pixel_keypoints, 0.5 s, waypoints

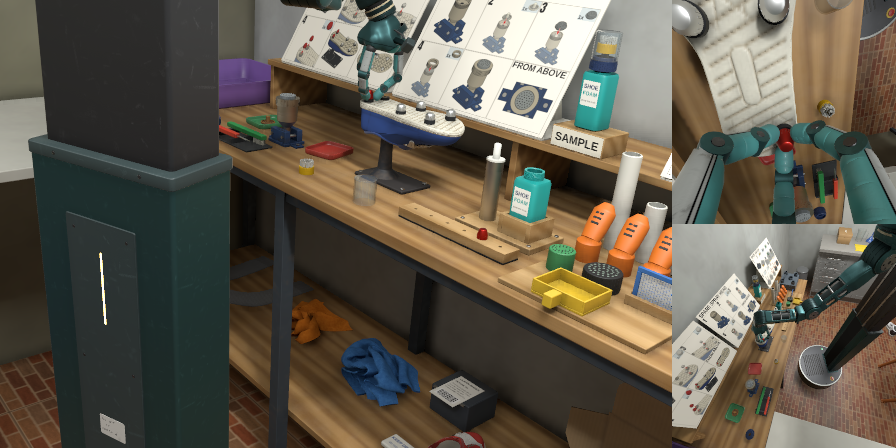R 71 -275 1536, -20 91 38, -98 -18 -8, 13, tips 0 -14 152, 14 8 152, -12 7 152. Base. Camera 504, 6 -92 -38

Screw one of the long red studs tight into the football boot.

R541219489534306494530300506t500510495i487493493m512493493 B500500500
